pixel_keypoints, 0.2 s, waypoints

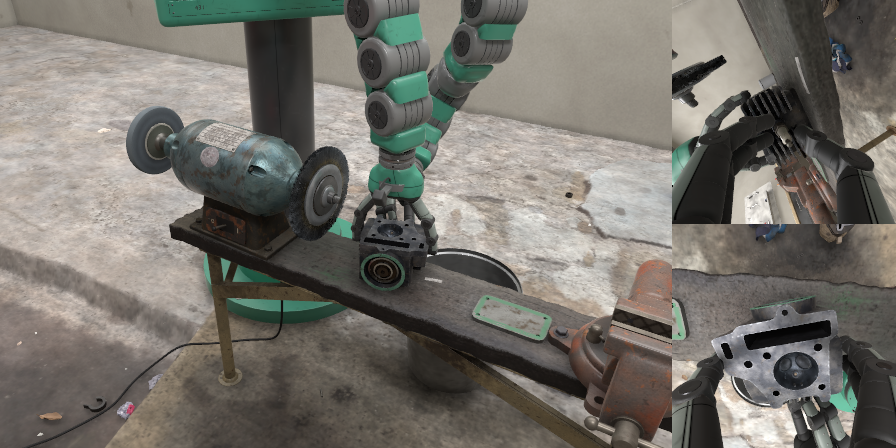R 103 24 989, 2 85 52, -91 -19 36, 121, tips 0 -71 146, 12 66 147, -12 69 147. L 113 2 1083, -26 72 -65, 55 66 51, 21, tips 0 20 145, 12 -18 146, -12 -19 147. Camera 1059, 0 -85 -53

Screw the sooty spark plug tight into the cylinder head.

R558428500590528502523507497t500528505i500478503m500478504 L568438499557508501556489497t500500500i500501500m500499500
